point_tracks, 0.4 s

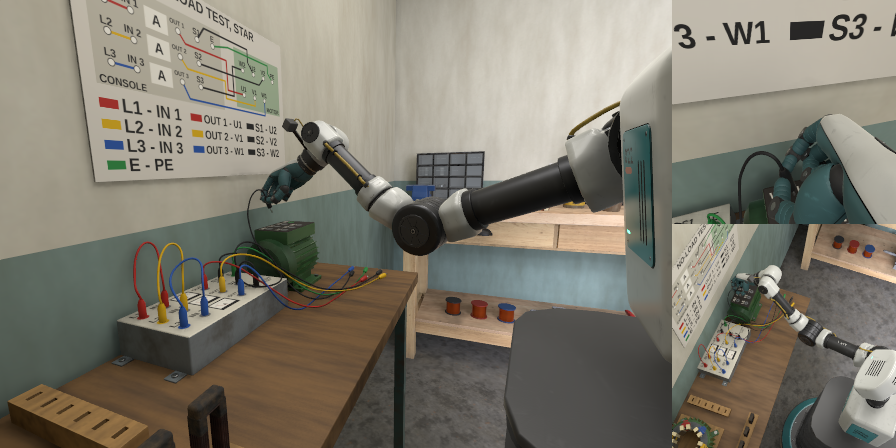R -176 -48 833, -48 86 -16, -58 -17 80, 0, tips 18 35 106, 18 57 108, 7 45 62, -10 43 56, -22 42 51. Base. Camera 306, -2 -99 -17
0: (288.4, 163.5, 0.852)
1: (266.1, 204.2, 0.824)
2: (262.7, 203.2, 0.841)
3: (0.018, 0.035, 0.106)
4: (0.018, 0.057, 0.108)
5: (0.007, 0.045, 0.062)
6: (-0.010, 0.043, 0.056)
7: (-0.022, 0.042, 0.051)
base: (0.000, 0.000, 0.000)

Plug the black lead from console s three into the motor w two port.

0: (290.6, 169.3, 0.864)
1: (260.0, 202.6, 0.821)
2: (257.2, 202.0, 0.838)
3: (0.019, 0.042, 0.103)
4: (0.020, 0.050, 0.105)
5: (0.007, 0.044, 0.063)
7: (-0.021, 0.042, 0.051)
